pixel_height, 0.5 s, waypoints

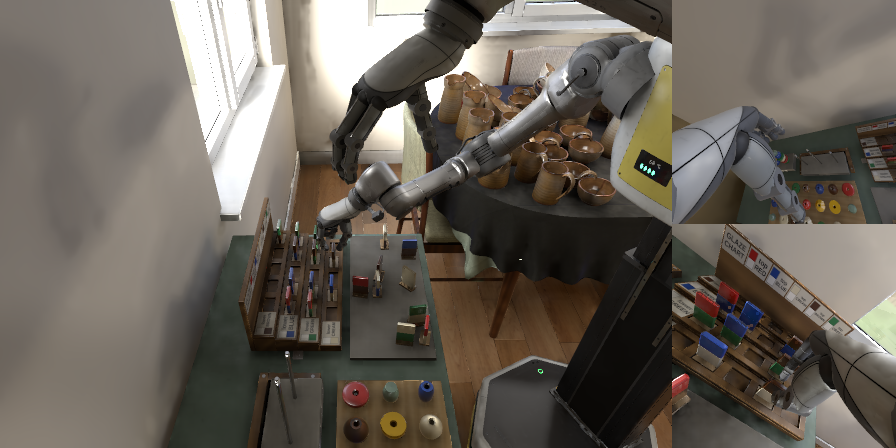R -36 809 885, -6 100 0, -100 -6 0, 8, tips 16 33 134, 16 68 136, 6 47 79, -11 43 71. L 53 290 489, 0 100 0, 91 0 41, 104, tips 9 10 133, 25 -112 135, 6 -113 135, -11 -113 131. Base. Camera 888, -2 64 77, 100 3 0

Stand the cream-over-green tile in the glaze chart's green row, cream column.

R348252115501448499501t500499500i500500500m500500500r500500501 L386151599500500500500 B501500500
